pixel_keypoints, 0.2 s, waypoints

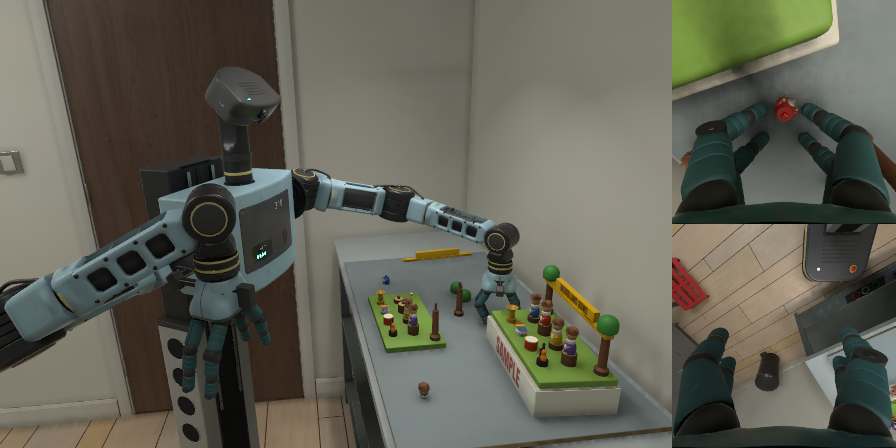R -154 195 670, 4 95 31, 41 -30 86, 112, tips 19 -66 131, 19 66 131, -19 66 131, -19 -66 131. L 422 245 1215, 4 95 30, -95 -5 30, 35, tips 19 25 131, 19 -25 131, -19 -25 131, -19 24 131. Base. Camera 652, -5 -95 -30

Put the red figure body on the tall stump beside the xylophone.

R384586500363739500419664500t500500500i500500500m500500500r500500500 L661576499647636499669640499i500500500m500501500r500500500 B500500500
